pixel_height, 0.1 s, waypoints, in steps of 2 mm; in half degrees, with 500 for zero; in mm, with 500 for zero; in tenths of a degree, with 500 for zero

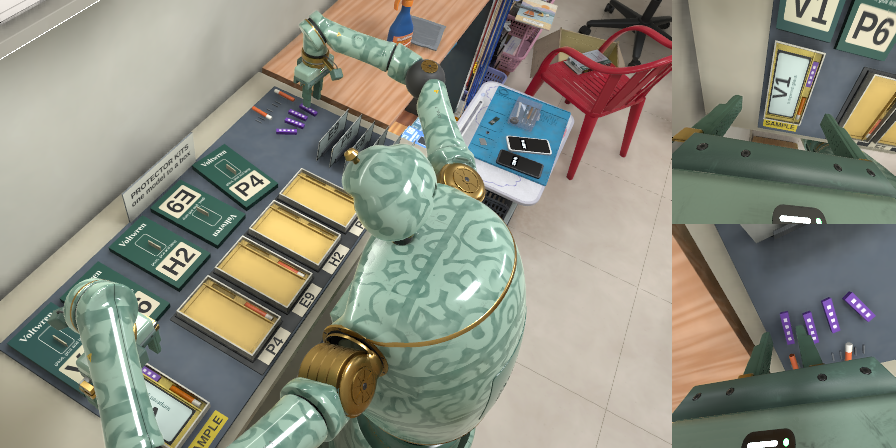R 44 1025 1233, 1 100 0, -59 0 -81, 34. L -238 920 388, 1 100 -1, 50 1 86, 110. Base. Camera 1898, 8 78 62, 99 -11 0

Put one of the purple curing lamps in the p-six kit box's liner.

R311100433500500500489 L128374489 B500500500
